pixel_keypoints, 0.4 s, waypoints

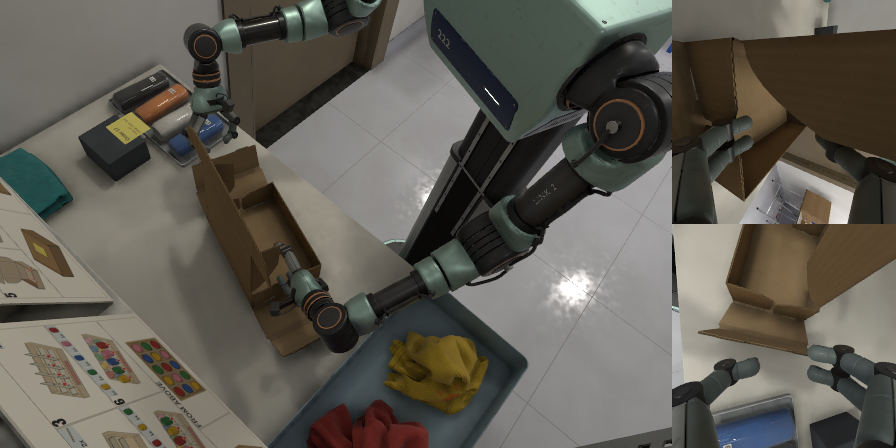R -282 -181 1155, -1 84 54, -65 40 -64, 46, tips 0 -32 130, 12 31 131, -12 30 131. L -117 85 1070, -50 -45 74, -12 -81 -57, 67, tips 0 43 142, 12 -41 143, -12 -41 143. Base. Camera 1080, 12 -50 -86

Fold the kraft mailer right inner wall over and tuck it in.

R357296518381372488349376514t500500500i500500500m500500500 L471604505442532501449583507t500499500i500486500m500492501 B500500500
